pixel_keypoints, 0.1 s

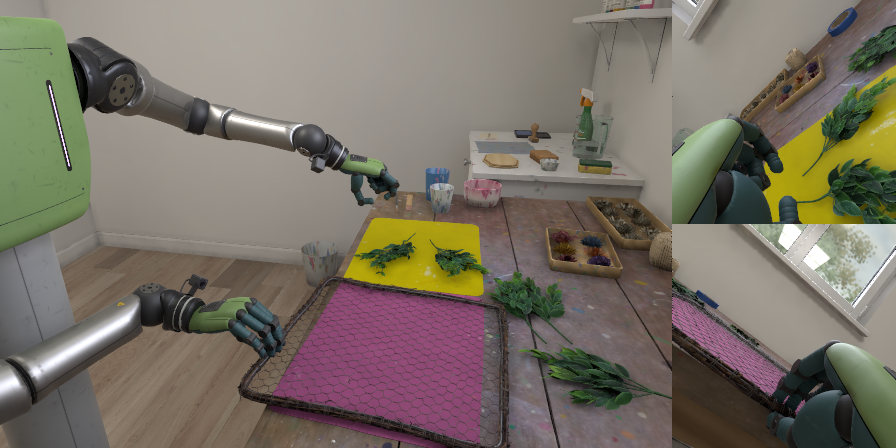R -107 206 775, 71 70 8, 66 -62 -43, 8, tips 16 38 124, 21 60 125, 4 62 124, -12 59 120, -28 60 109. L 106 -51 1099, 35 82 45, -94 27 22, 13, tips 17 -27 106, 17 -67 107, 6 -43 74, -10 -40 66, -21 -39 60. Camera 1293, -2 -93 -37

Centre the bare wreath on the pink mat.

R388613504435690502443681506t502522491i500490497m500496499r500498499l500501501 L527401500t500500500i500500500m500500500r500499500l499500500
